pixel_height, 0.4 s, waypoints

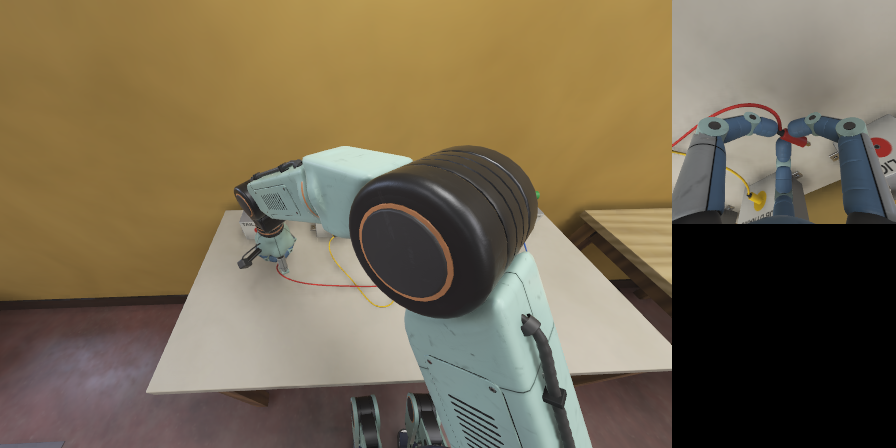R -154 526 357, -4 100 8, -43 -9 90, 14, tips 0 -16 132, 12 6 132, -13 7 133. Base. Head -2 46. Camera 582, 0 72 69, 100 0 0

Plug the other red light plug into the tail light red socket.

R257256046502539501486t500502499i497498498m504498498 E500499
